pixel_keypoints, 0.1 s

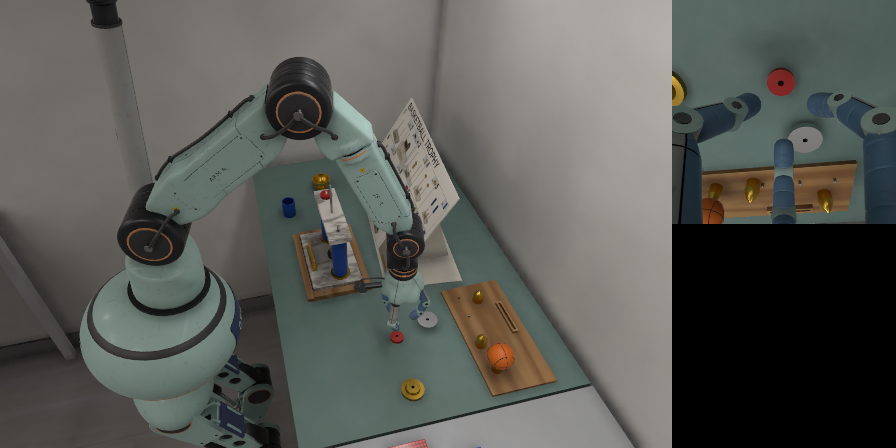R 146 209 1158, 5 74 67, 40 -62 67, 43, tips 0 -29 146, 26 15 146, -26 15 146. Base. Camera 1010, -4 -75 -66

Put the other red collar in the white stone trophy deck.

R565587500559653502567625498t500500500i500500500m500500500 B500500500
